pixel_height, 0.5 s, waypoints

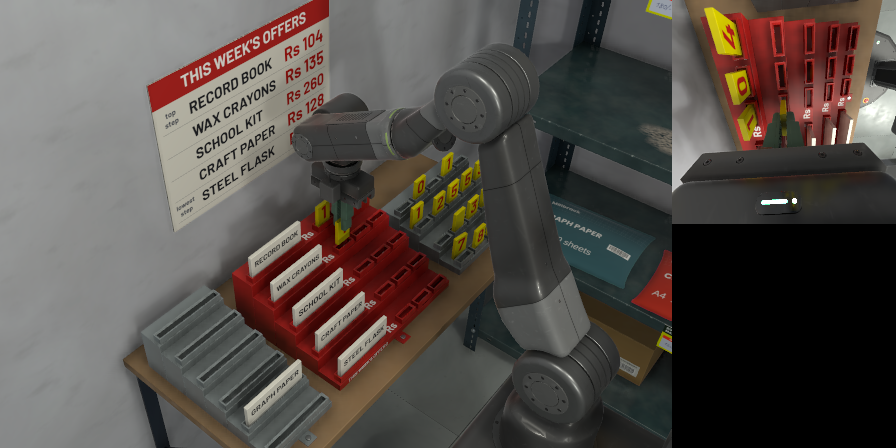R 11 962 1087, 1 100 0, 76 -1 -65, 7. Base. Camera 1129, 0 67 75, 100 0 0

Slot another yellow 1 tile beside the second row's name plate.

R342223159500500500493 B500500500
